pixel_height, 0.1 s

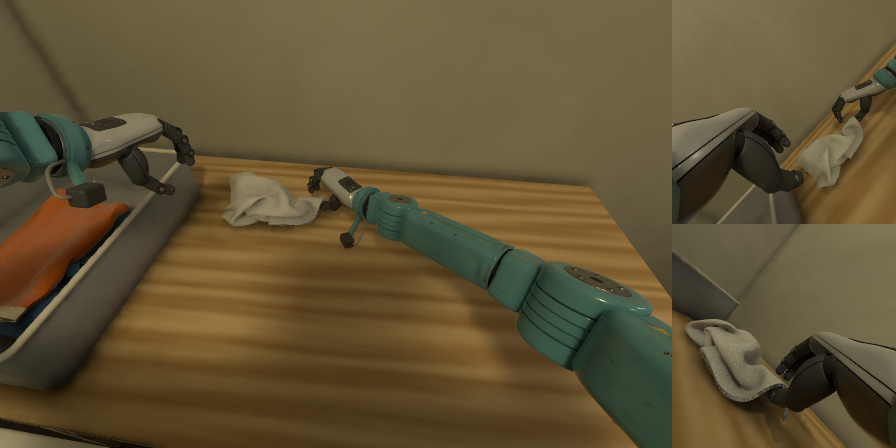R -42 445 521, -48 75 45, -42 -65 63, 22, tips 16 30 124, 21 67 125, 4 68 125. L -248 273 376, 12 93 35, -30 37 -88, 40, tips 15 -19 124, 21 -74 125, 4 -75 125. Base. Head 6 46. Camera 495, 0 72 70, 100 0 0

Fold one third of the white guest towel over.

R319195050495505502505t499495501i500502501m500500501 L175172222500500500499t500500500i500500500m500500500 B500500500 E500500
